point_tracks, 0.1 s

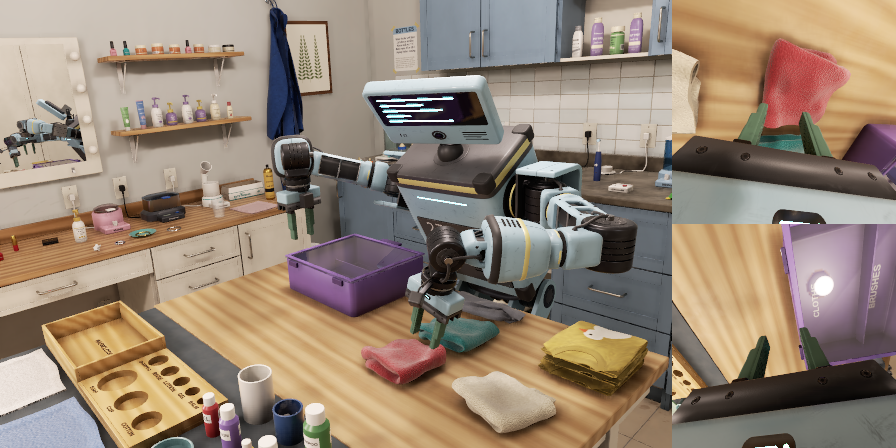R -91 23 1428, 7 96 28, 77 -23 60, 43. L 186 231 1098, -11 88 46, -62 -42 66, 45. Base. Camera 619, -7 -96 -27
0: (297.2, 188.3, 1.394)
1: (291.8, 234.4, 1.409)
2: (310.6, 228.6, 1.447)
10: (435.5, 286.3, 1.043)
11: (412.9, 325.2, 1.120)
12: (435.8, 342.9, 1.076)
base: (0.000, 0.000, 0.000)

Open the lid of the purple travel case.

0: (297.2, 188.3, 1.394)
1: (291.7, 234.4, 1.409)
2: (310.5, 228.7, 1.447)
10: (430.7, 271.8, 1.058)
11: (412.4, 314.2, 1.131)
12: (434.7, 329.5, 1.084)
